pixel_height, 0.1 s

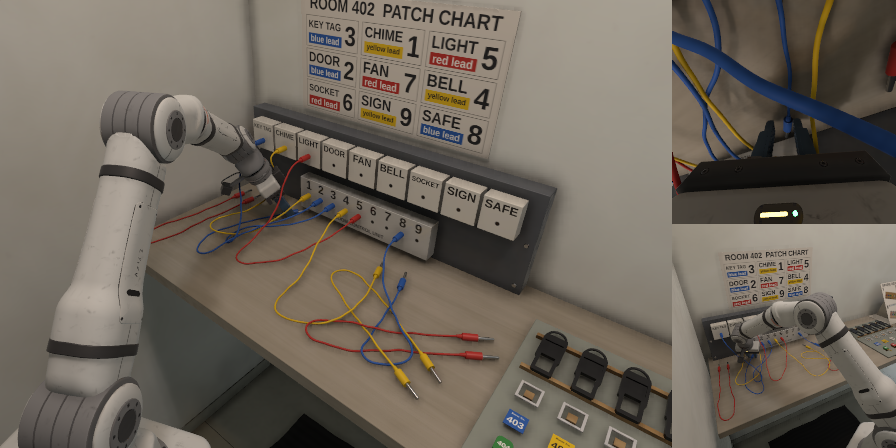R -115 582 994, 46 86 20, -38 -1 92, 26. Camera 608, 1 53 85, 100 -2 0

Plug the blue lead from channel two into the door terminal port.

R290209018500510500500
